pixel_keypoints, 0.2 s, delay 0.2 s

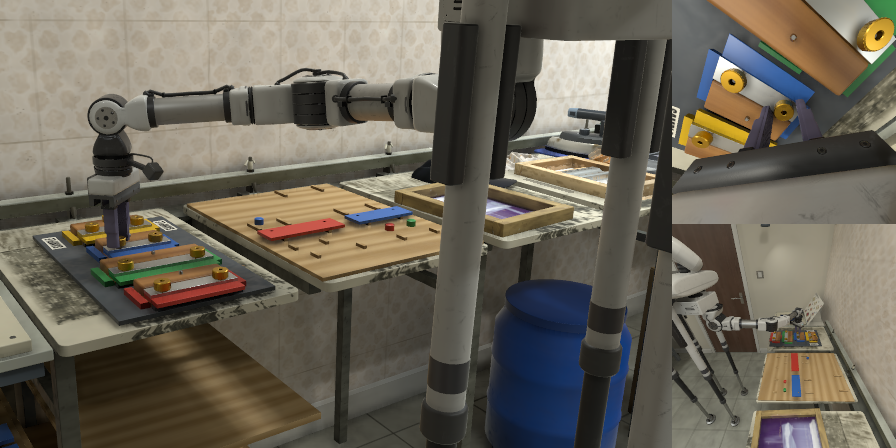R -395 24 1357, -2 96 29, -15 29 -95, 33. Base. Camera 478, 3 -96 -29

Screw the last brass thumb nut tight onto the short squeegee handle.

R279423500286516488280520512
